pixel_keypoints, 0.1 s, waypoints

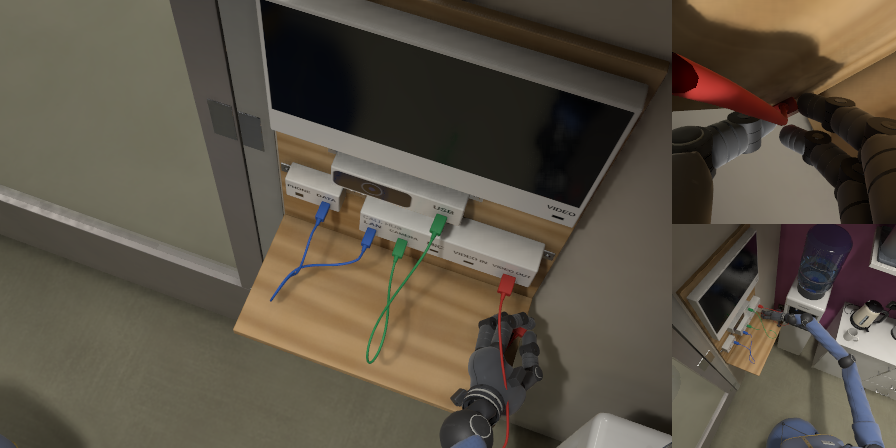R 311 181 1444, 47 -47 75, -57 -81 -15, 8, tips 0 -17 177, 15 20 179, -15 7 177. Base. Camera 1398, 1 -43 -90

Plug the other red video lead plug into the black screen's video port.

R665730502686669503680655503t500503499i500495498m500500500 B500500500
